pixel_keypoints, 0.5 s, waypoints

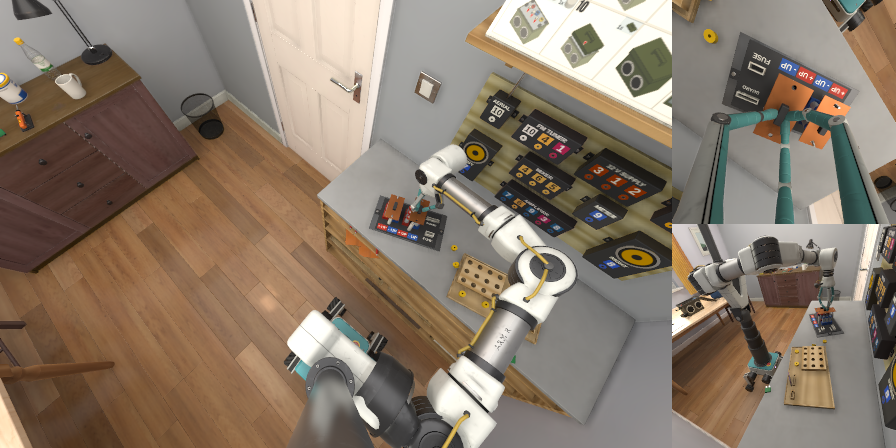R 322 -63 1031, 0 40 92, -90 -40 18, 7, tips 0 -17 199, 7 4 198, -3 4 199. Base. Camera 1046, 0 -40 -92

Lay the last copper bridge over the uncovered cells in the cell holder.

R589451508582475508578473506t500515495i493493497m510482493 B500500500
